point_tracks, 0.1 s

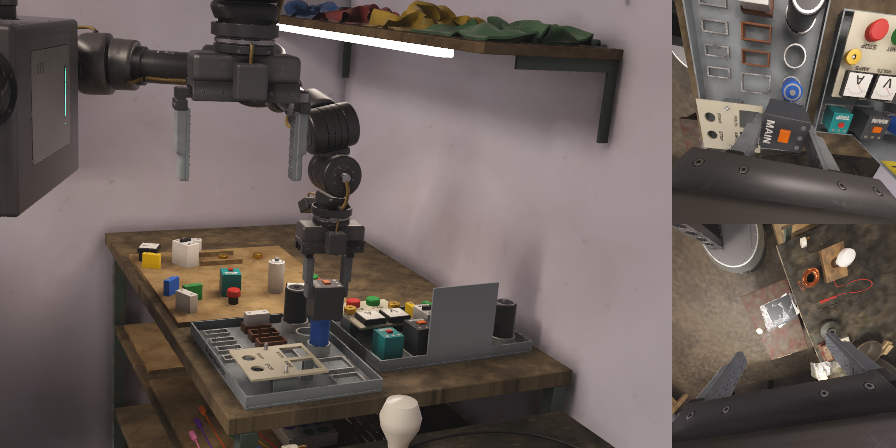R -102 -59 926, -6 97 25, 95 -2 31, 110. L -18 115 1512, -7 97 25, 95 -1 32, 53. Camera 628, 7 -97 -25
0: (243.3, 53.1, 0.896)
1: (177.8, 167.1, 0.906)
2: (297.9, 167.5, 0.946)
10: (329.8, 222.4, 1.482)
11: (344.8, 288.2, 1.523)
12: (304.7, 289.7, 1.500)

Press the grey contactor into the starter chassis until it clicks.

0: (242.7, 53.0, 0.896)
1: (177.2, 167.1, 0.906)
2: (297.4, 167.5, 0.946)
10: (338.5, 247.7, 1.471)
11: (349.9, 312.8, 1.513)
12: (317.7, 315.8, 1.489)
